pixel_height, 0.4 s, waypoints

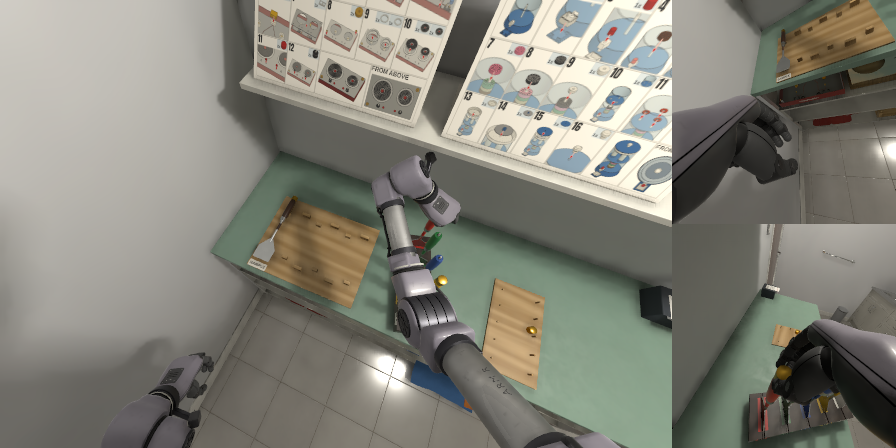R 305 667 367, 20 94 28, 81 0 -59, 16, tips 15 32 124, 22 62 124, 5 64 125, -12 43 56, -28 40 51. L -339 779 -64, 3 98 -21, 7 -21 -98, 26, tips 15 -26 124, 22 -68 126, 5 -68 126, -11 -40 66, -27 -38 59. Base. Camera 993, 0 90 44, 100 0 0

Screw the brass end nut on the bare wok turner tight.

R439210325500486500503t500498500i500502500m500501500r500499500l500500500 L204377214500500500501t500500500i500500500m500500500r500500500l500500499
